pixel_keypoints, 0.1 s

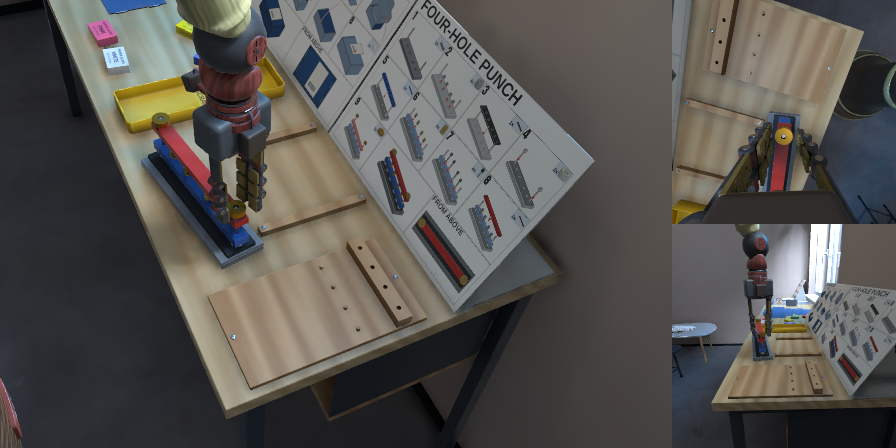R -143 -32 1015, -8 65 76, -69 51 -51, 37. Camera 869, 9 -65 -76

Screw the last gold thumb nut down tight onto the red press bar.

R397374499407446503392487496
